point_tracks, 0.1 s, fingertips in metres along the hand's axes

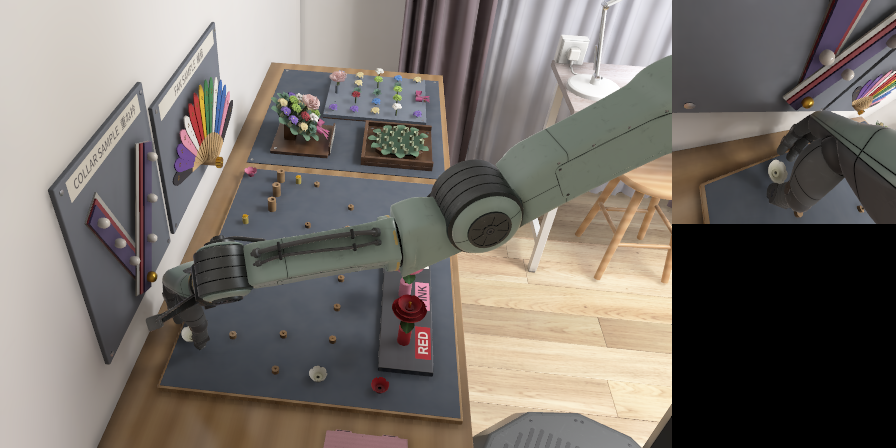R -241 171 994, -6 76 65, -53 -58 62, 47, tips 20 23 149, 31 89 150, 8 90 150, -13 48 80. Base. Camera 809, 4 -78 -63
0: (182.7, 275.2, 0.915)
1: (198.4, 339.4, 0.973)
2: (183.3, 311.9, 1.015)
3 thumb: (0.020, 0.023, 0.149)
4 index: (0.031, 0.089, 0.150)
5 middle: (0.008, 0.090, 0.150)
6 ring: (-0.013, 0.048, 0.080)
base: (0.000, 0.000, 0.000)

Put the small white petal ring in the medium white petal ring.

0: (183.2, 279.2, 0.922)
1: (198.5, 342.8, 0.979)
2: (183.4, 315.3, 1.021)
